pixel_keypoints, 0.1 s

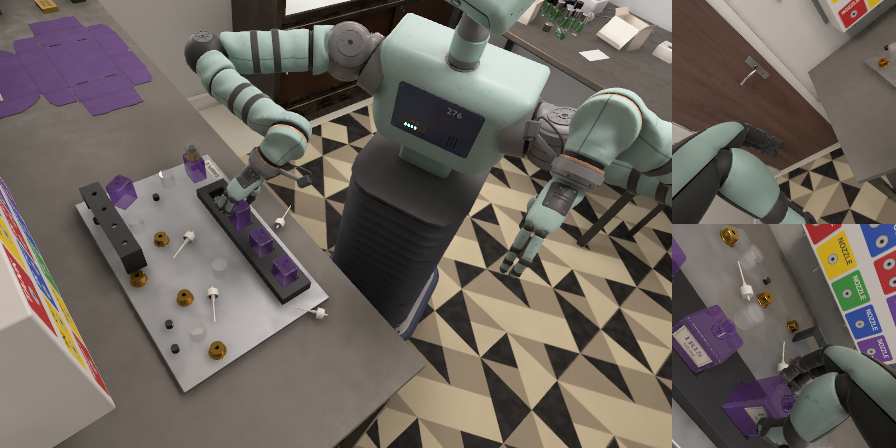R -206 -37 901, -29 43 85, -77 43 -48, 29, tips 13 18 104, 20 60 105, 5 60 105. L 270 32 635, -14 62 77, 49 -63 60, 81, tips 13 10 103, 18 -89 104, 3 -90 105. Base. Camera 784, 14 -62 -77

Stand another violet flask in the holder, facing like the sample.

R408435512409474507395483515t501515496i499491498m500492497 L722448500 B500500500
